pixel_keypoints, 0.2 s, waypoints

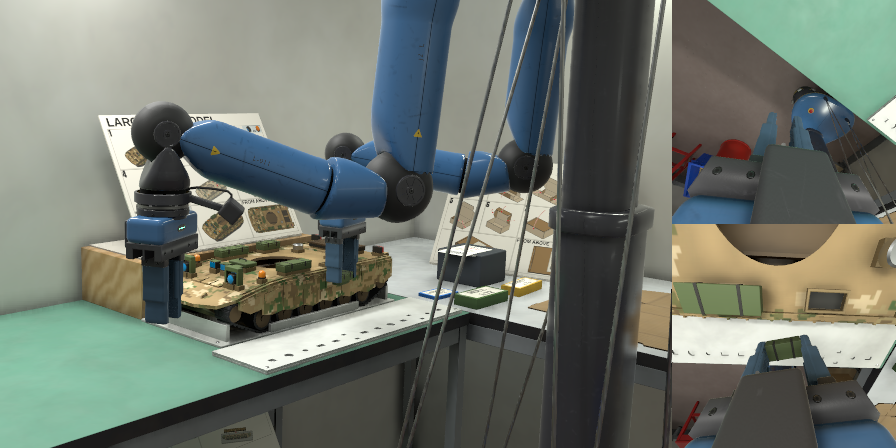R 10 92 1596, -3 99 16, 49 -13 86, 46. L -217 109 1078, -3 99 17, 31 -15 94, 22. Base. Camera 444, 3 -99 -16

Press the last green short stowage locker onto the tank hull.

R500448522489544526507538517 L328487500 B500500500
